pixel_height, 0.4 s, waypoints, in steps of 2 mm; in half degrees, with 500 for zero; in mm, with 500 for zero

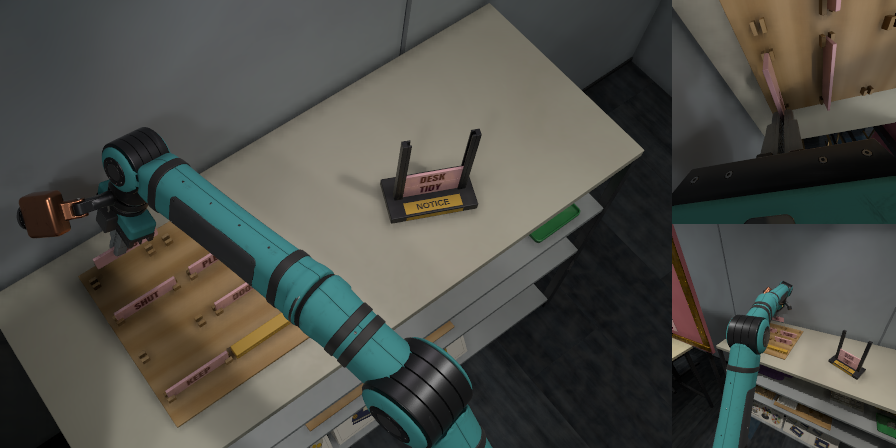R -346 1343 658, -29 94 -19, 58 1 -81, 4. Camera 2244, 2 89 46, 100 -2 0

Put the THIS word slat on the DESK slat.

R189202493511513501496
